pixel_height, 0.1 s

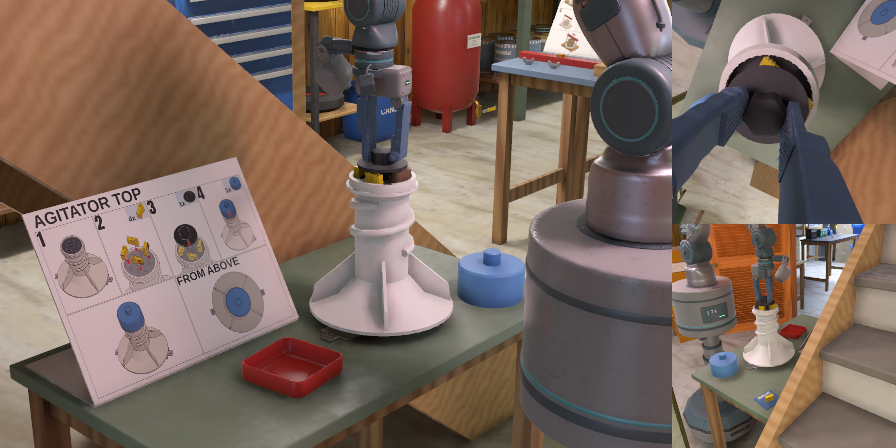R 59 485 1716, -1 100 0, -88 0 47, 35. Base. Camera 778, 0 34 94, 100 0 0

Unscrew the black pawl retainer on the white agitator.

R371153294501438500465 B500500500
